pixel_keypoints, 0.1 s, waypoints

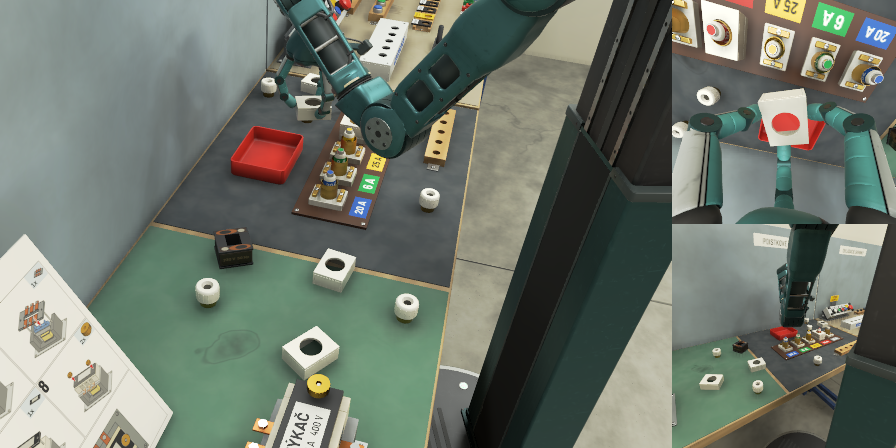R -49 -232 1266, -9 75 65, -50 54 -68, 53, tips 0 -35 152, 32 18 152, -29 17 152. Base. Camera 749, 8 -78 -62

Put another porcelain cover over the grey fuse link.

R514195562518273551497286567t500509497i487489495m508495497
